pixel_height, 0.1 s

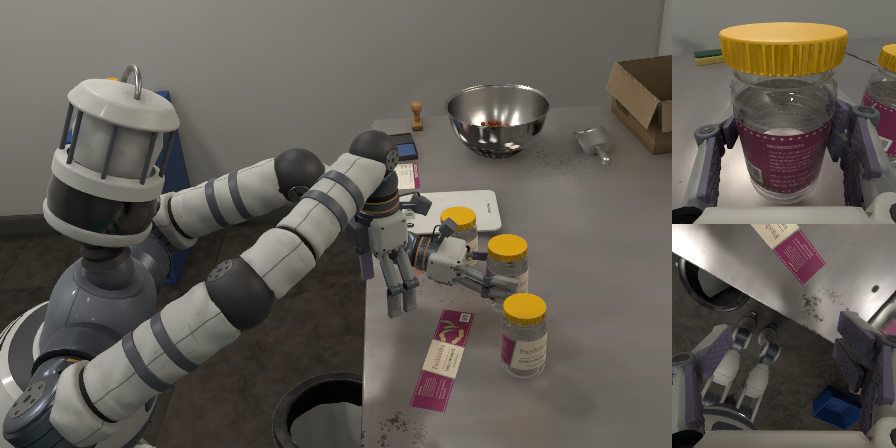R 2 728 968, 0 100 0, 46 0 -89, 93. L 231 857 1149, 92 14 -36, -36 0 -93, 67. Camera 948, -5 53 85, 100 10 0

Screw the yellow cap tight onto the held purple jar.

R384289219500500500500 L491288093500509500491
